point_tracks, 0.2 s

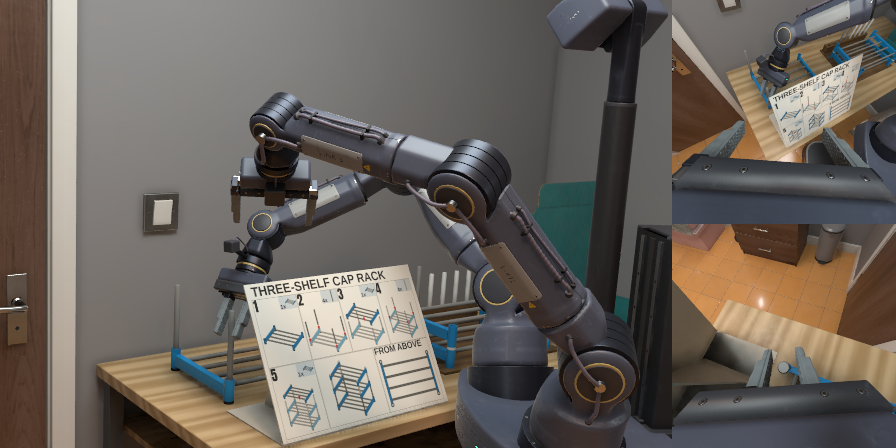R -212 210 1759, -31 88 -36, -89 -13 44, 32. L -107 -14 1511, -9 63 77, 100 4 9, 110. Base. Camera 677, 6 -98 -17
0: (248.3, 274.5, 1.802)
1: (238.5, 331.9, 1.747)
2: (216.4, 327.0, 1.770)
10: (274.9, 166.9, 1.418)
11: (310.3, 216.3, 1.517)
12: (233.4, 213.2, 1.505)
base: (0.000, 0.000, 0.000)

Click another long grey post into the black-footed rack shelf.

0: (251.2, 259.7, 1.806)
1: (241.5, 316.4, 1.751)
2: (219.5, 311.8, 1.774)
10: (274.8, 167.1, 1.418)
11: (310.2, 216.5, 1.517)
12: (233.3, 213.5, 1.505)
